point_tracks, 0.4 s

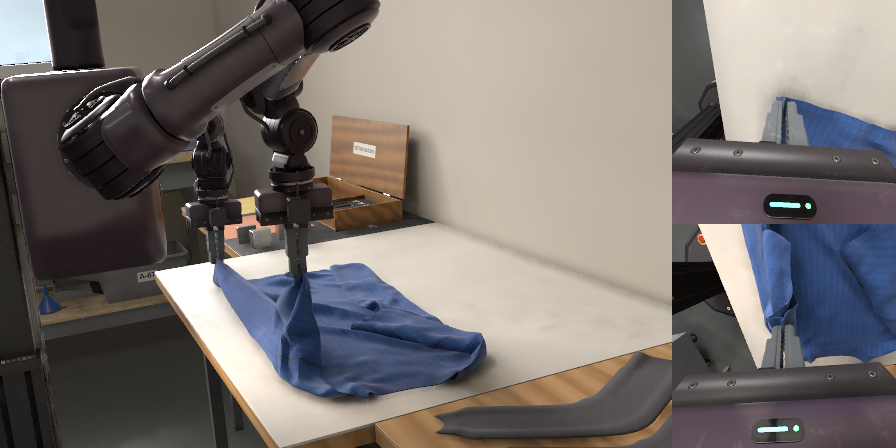R -59 64 1188, 5 97 24, 97 -11 24, 2. L -257 72 1666, 2 98 20, 93 -10 37, 5. Base. Camera 1307, -8 -97 -22
0: (291.9, 187.9, 1.159)
1: (289.6, 265.6, 1.185)
2: (303.8, 263.8, 1.190)
10: (212.4, 201.6, 1.641)
11: (221.0, 255.9, 1.670)
12: (209.8, 257.2, 1.661)
base: (0.000, 0.000, 0.000)

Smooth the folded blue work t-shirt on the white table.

0: (308.9, 206.6, 1.175)
1: (305.7, 282.2, 1.204)
2: (318.5, 281.1, 1.207)
10: (221.4, 210.6, 1.653)
11: (228.3, 264.8, 1.681)
12: (216.1, 265.8, 1.671)
